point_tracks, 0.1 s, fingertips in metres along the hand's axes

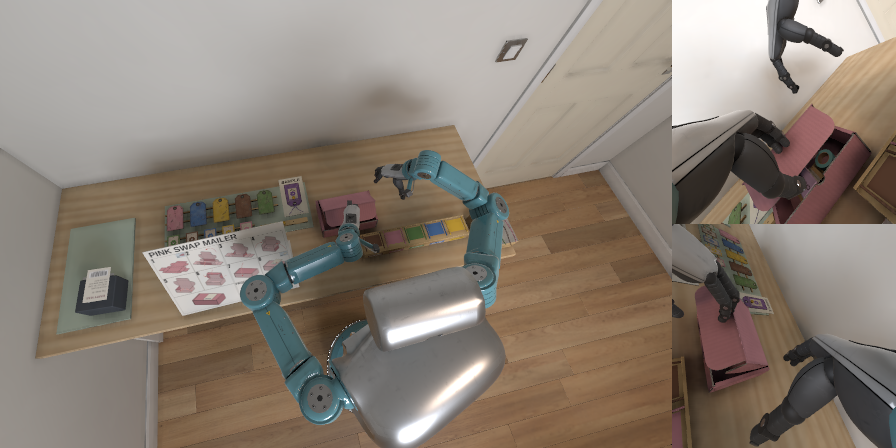R 190 -129 1110, 5 48 88, -73 -58 36, 96, tips 15 -13 123, 21 104 125, 4 106 125. L 56 -16 1103, -1 11 99, -4 99 -11, 49, tips 15 -15 124, 21 -79 125, 4 -79 125. Base. Camera 1151, 2 -41 -91
0: (391.8, 165.5, 1.004)
1: (401.4, 195.7, 1.089)
2: (375.6, 178.4, 1.130)
3 thumb: (0.015, -0.013, 0.123)
4 index: (0.021, 0.104, 0.125)
5 middle: (0.004, 0.106, 0.125)
10: (353.0, 213.8, 0.984)
11: (350.3, 228.1, 1.099)
12: (351.0, 208.7, 1.107)
13 thumb: (0.015, -0.015, 0.124)
14 index: (0.021, -0.079, 0.125)
15 middle: (0.004, -0.079, 0.125)
base: (0.000, 0.000, 0.000)

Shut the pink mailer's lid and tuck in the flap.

0: (387.5, 164.5, 1.011)
1: (398.4, 195.1, 1.092)
2: (372.7, 178.6, 1.137)
4 index: (0.021, 0.106, 0.124)
5 middle: (0.004, 0.107, 0.125)
10: (352.9, 213.7, 0.985)
11: (350.2, 228.3, 1.100)
12: (350.9, 208.6, 1.108)
13 thumb: (0.016, -0.015, 0.124)
15 middle: (0.003, -0.081, 0.126)
